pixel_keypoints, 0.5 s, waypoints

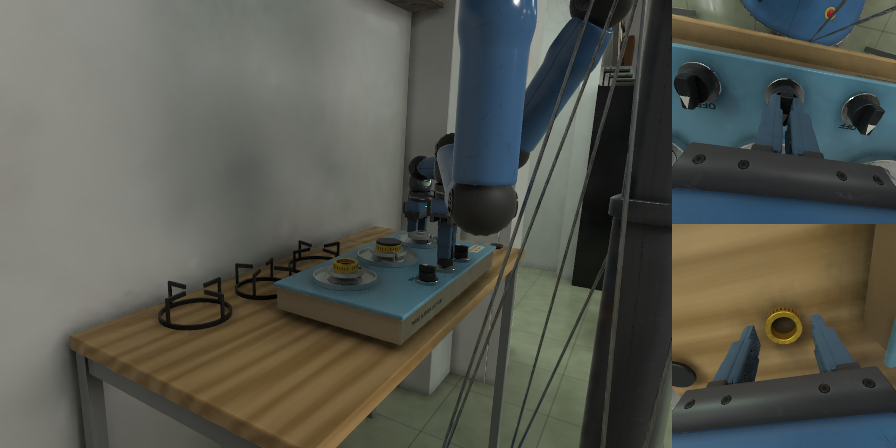R 255 46 1493, -2 98 22, -55 17 -82, 58. L 244 62 1049, -2 98 22, -56 17 -81, 11. Base. Camera 394, 2 -98 -22

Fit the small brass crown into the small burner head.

R581472502582524495576529510 L611473504605552508609550500 B500500500
